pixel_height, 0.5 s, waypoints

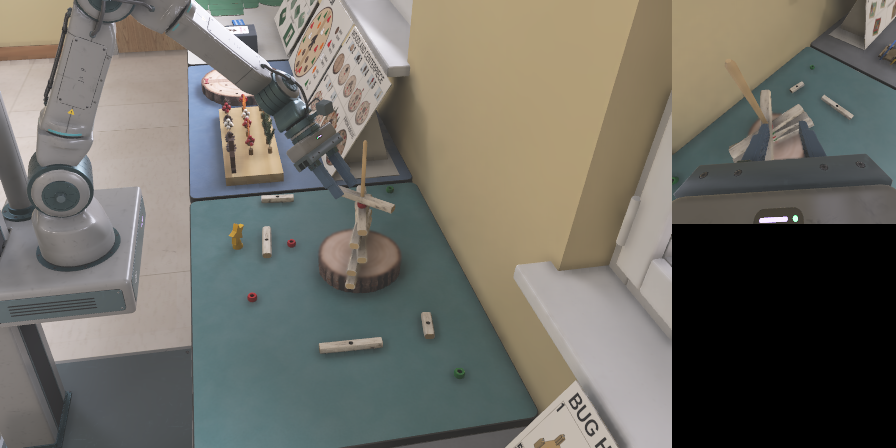R 29 690 1065, 60 70 -38, -53 -1 -85, 42. Camera 910, 1 59 81, 100 -2 0

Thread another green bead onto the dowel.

R363220211503509504500
